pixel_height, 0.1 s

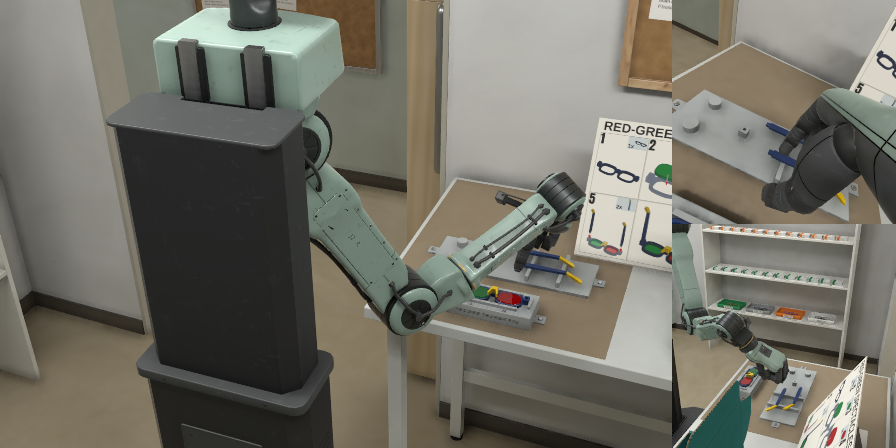R 343 1002 1511, -25 96 11, 41 0 91, 27, tips 19 21 149, 20 82 150, 8 52 90, -13 48 80. Base. Camera 1078, -2 52 86, 100 4 0

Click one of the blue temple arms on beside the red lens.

R528250074502500504489t500511500i500497500m500501500r500500499
